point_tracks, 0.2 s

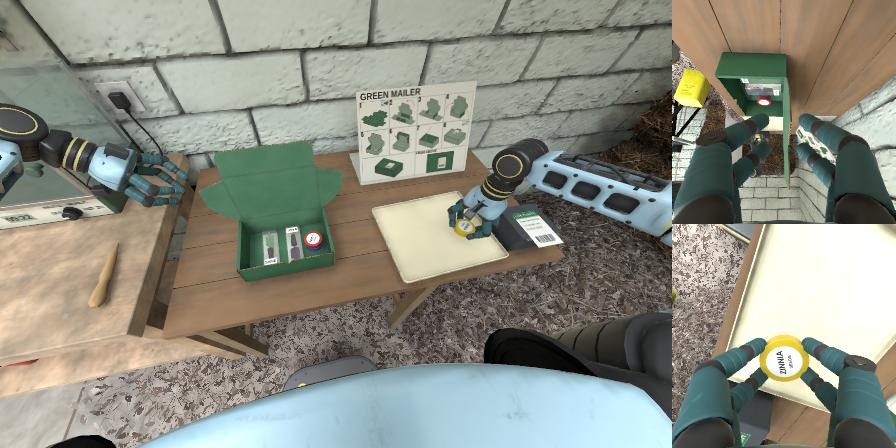R 353 6 610, 0 58 81, -63 -63 45, 35, tips 19 -25 130, 19 26 131, -19 25 131, -19 -25 131. L -359 -82 506, 69 28 67, -23 -79 57, 30, tips 18 23 131, 19 -23 131, -19 -23 131, -19 23 131. Base. Head -12 54. Camera 593, 0 -59 -81
0: (489.2, 194.9, 0.513)
1: (473.9, 231.6, 0.598)
2: (455.8, 218.8, 0.623)
3: (0.019, -0.025, 0.130)
4: (0.019, 0.026, 0.131)
5: (-0.019, 0.025, 0.131)
6: (-0.019, -0.025, 0.131)
10: (102.3, 162.1, 0.425)
11: (177.7, 179.1, 0.520)
12: (173.9, 194.5, 0.491)
13: (0.018, 0.023, 0.131)
14: (0.019, -0.023, 0.131)
15: (-0.019, -0.023, 0.131)
16: (-0.019, 0.023, 0.131)
base: (0.000, 0.000, 0.000)
head: (-0.210, 0.943)

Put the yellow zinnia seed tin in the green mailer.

0: (459.3, 193.6, 0.504)
1: (445.1, 229.6, 0.591)
2: (433.3, 219.5, 0.611)
3: (0.018, -0.014, 0.127)
4: (0.019, 0.007, 0.125)
5: (-0.019, 0.006, 0.125)
6: (-0.019, -0.006, 0.125)
10: (102.3, 162.1, 0.426)
11: (177.7, 179.1, 0.520)
12: (173.9, 194.5, 0.492)
